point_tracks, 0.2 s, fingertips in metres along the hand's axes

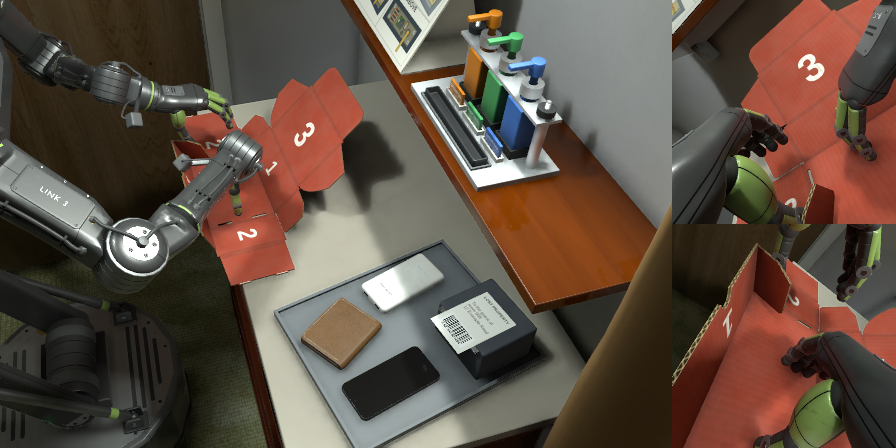R -205 -65 1389, -3 68 73, -17 -73 66, 81, tips 15 -2 124, 21 94 125, 4 94 125, -12 95 122, -27 96 107. L -264 -193 1422, 34 56 76, -88 47 5, 71, tips 13 -3 124, 21 -90 126, 4 -90 125, -12 -90 122, -27 -91 108. Base. Camera 1781, 1 -69 -72
0: (229.6, 146.7, 1.301)
1: (236.8, 209.1, 1.355)
2: (232.9, 174.6, 1.422)
3 thumb: (0.015, -0.002, 0.124)
4 index: (0.021, 0.094, 0.125)
5 middle: (0.004, 0.094, 0.125)
6 ring: (-0.012, 0.095, 0.122)
7 little: (-0.027, 0.096, 0.107)
10: (179.3, 90.3, 1.332)
11: (189.7, 141.1, 1.425)
12: (227.8, 120.5, 1.420)
13 thumb: (0.013, -0.003, 0.124)
14 index: (0.021, -0.090, 0.126)
15 middle: (0.004, -0.090, 0.125)
16 ring: (-0.012, -0.090, 0.122)
17 little: (-0.027, -0.091, 0.108)
base: (0.000, 0.000, 0.000)

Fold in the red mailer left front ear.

0: (230.3, 152.0, 1.309)
1: (236.7, 214.3, 1.361)
2: (233.1, 180.7, 1.430)
3 thumb: (0.015, 0.002, 0.124)
4 index: (0.022, 0.094, 0.125)
5 middle: (0.002, 0.100, 0.127)
10: (170.9, 108.0, 1.311)
11: (182.3, 158.1, 1.404)
12: (219.3, 135.0, 1.405)
13 thumb: (0.016, -0.005, 0.124)
14 index: (0.021, -0.089, 0.126)
17 little: (-0.027, -0.092, 0.109)
